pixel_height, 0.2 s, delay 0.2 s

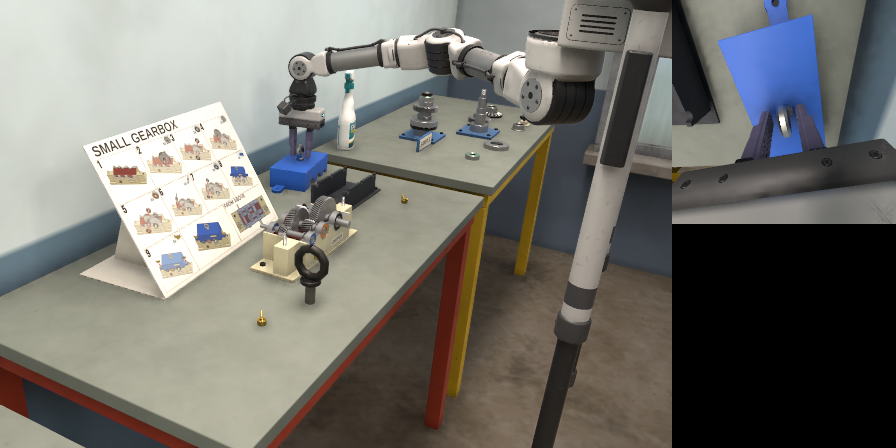R -68 496 1620, -1 100 0, -96 -1 29, 30. Base. Camera 569, 2 40 92, 100 -5 0

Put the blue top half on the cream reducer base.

R300151074500500500470 B500500500
